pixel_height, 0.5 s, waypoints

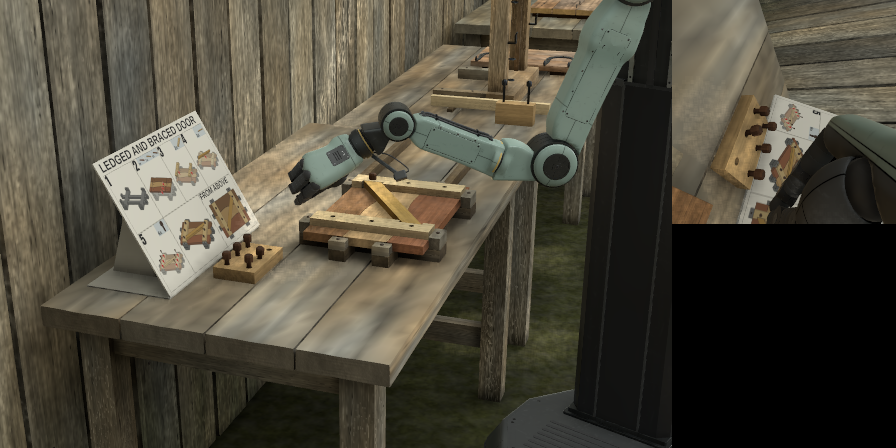R -81 743 2087, -54 69 48, -68 -3 -73, 0, tips 19 48 148, 22 62 150, 8 53 85, -13 49 75. Base. Camera 870, 0 36 93, 100 1 0

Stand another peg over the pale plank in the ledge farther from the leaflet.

R295191146501507500500t500494499i500506500m500500500r500501500 B500500500
